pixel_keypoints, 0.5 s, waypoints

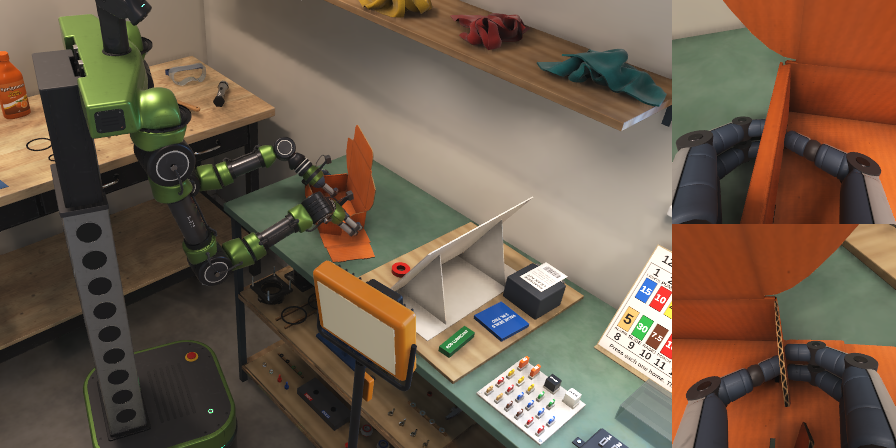R 65 8 2197, 65 42 63, 36 57 -74, 0, tips 0 -7 128, 12 8 131, -12 8 131. L 3 -117 2368, 66 38 64, 32 63 -71, 7, tips 0 8 130, 12 -16 131, -12 -17 131. Base. Camera 1315, 5 -81 -59

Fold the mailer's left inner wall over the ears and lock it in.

R495480502519501501521506501t500505498i500496497m500496498 L476425503500451503499447500t500497497i500506498m500505498 B500500500
